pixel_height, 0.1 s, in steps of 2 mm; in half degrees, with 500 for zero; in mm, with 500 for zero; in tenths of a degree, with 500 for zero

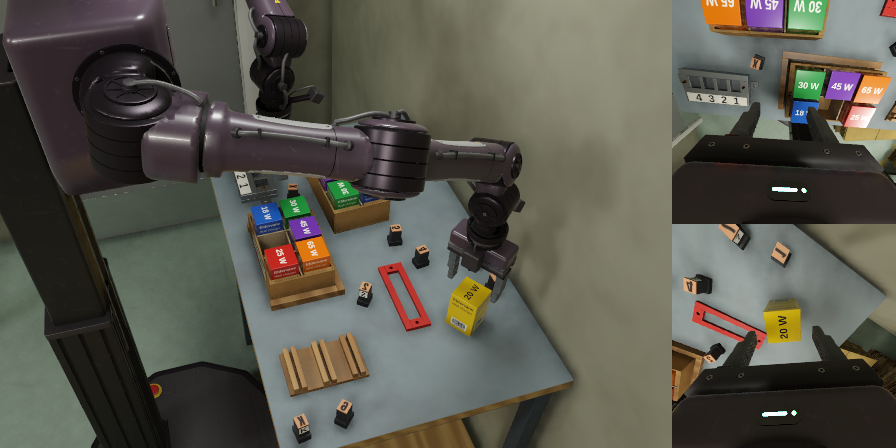R 264 927 779, 0 100 0, 78 0 -63, 80. L -112 866 1049, 0 100 0, 31 0 -95, 67. Base. Camera 1867, 1 71 71, 100 -1 0

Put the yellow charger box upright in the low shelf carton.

R473281470500500500500 L290144501500500500500 B500500500
